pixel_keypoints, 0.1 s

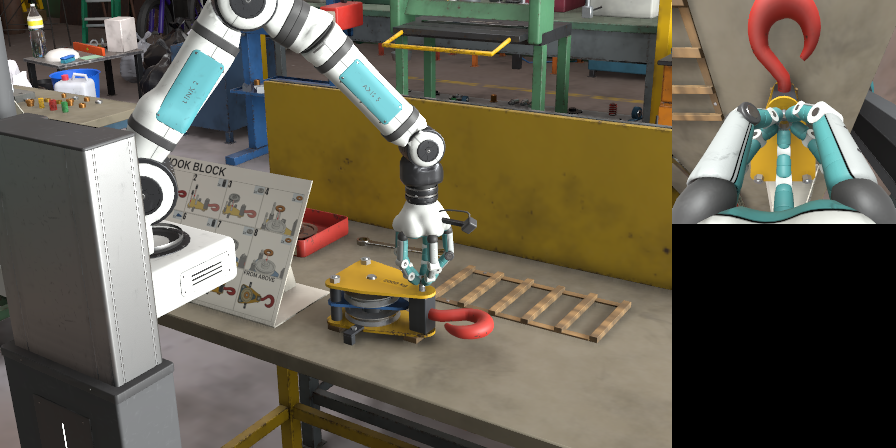R 161 95 1713, 4 94 35, -100 4 0, 15, tips 0 -16 146, 16 -6 146, 10 13 146, -9 12 146, -14 -5 146. Base. Camera 833, -4 -93 -35

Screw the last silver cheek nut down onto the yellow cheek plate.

R584485500590574500579575500t500505497i494504497m497492496r503496498l503501499 B500500500
